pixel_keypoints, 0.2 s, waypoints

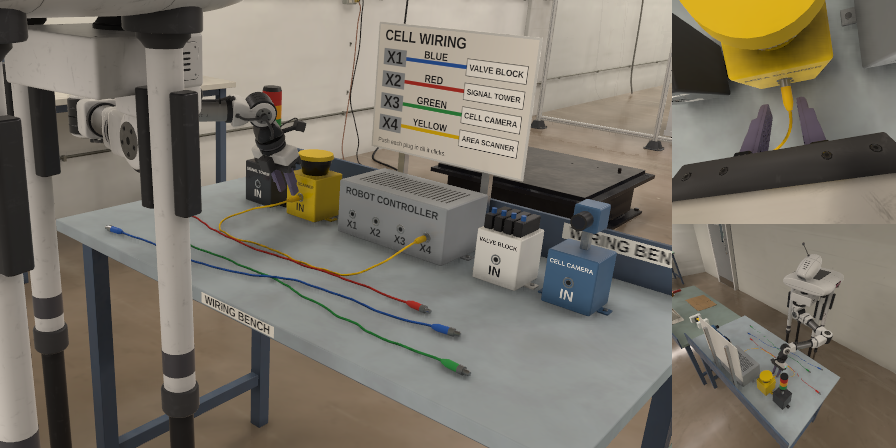R -118 -88 1761, 24 75 61, 77 24 -59, 32. Base. Camera 584, 5 -94 -33

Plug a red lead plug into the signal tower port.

R427373494431430495448436498 B500500500
